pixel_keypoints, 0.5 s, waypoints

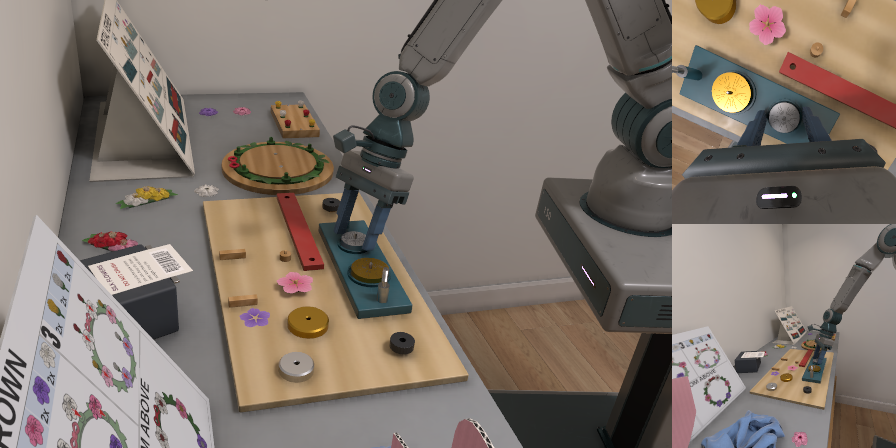R 30 16 1048, -30 92 26, -70 -40 60, 53. Camera 586, 7 -86 -50

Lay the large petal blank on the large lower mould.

R519403439510533437475496451
